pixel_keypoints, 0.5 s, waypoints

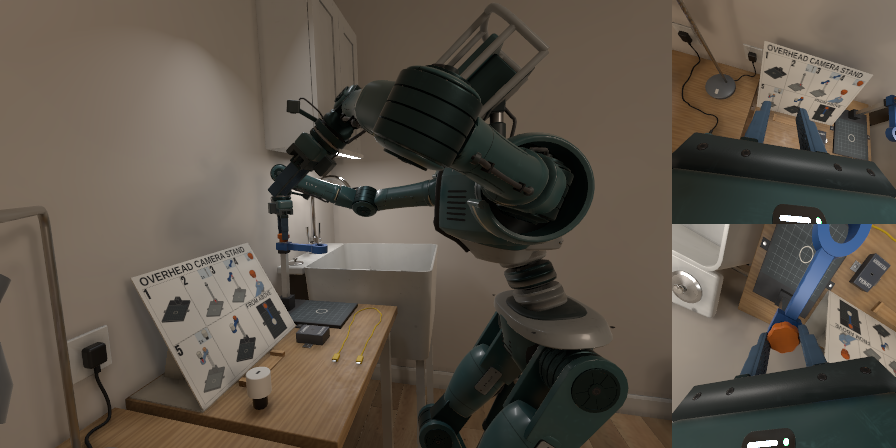R -179 39 1174, 3 99 12, 38 10 -92, 40. L -109 -69 677, -68 68 28, 27 -12 96, 36. Base. Camera 1169, -5 -99 -11

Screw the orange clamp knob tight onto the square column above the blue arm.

R445464501444515506450518495 L485379500 B500500500
